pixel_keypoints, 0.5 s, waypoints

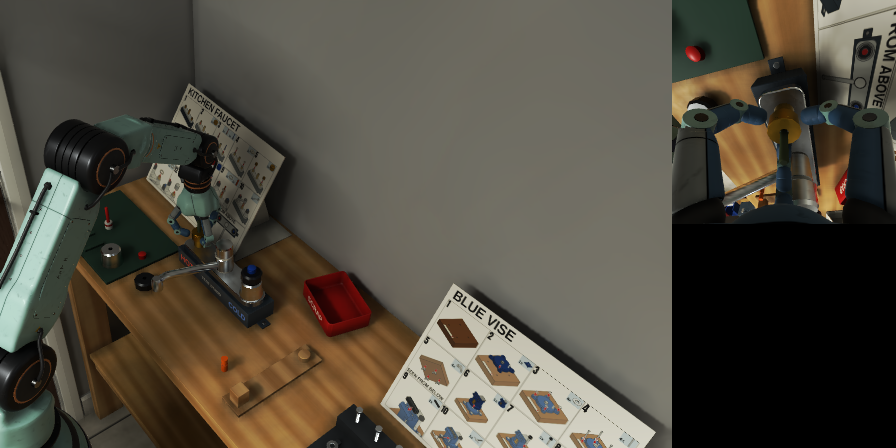R -326 30 1550, -11 77 63, 99 8 7, 41, tips 0 -29 133, 25 14 133, -24 14 132. Base. Camera 1125, 11 -77 -63

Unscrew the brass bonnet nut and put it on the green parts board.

R362458500361506513367528487t500500500i500500500m500500500 B500500500
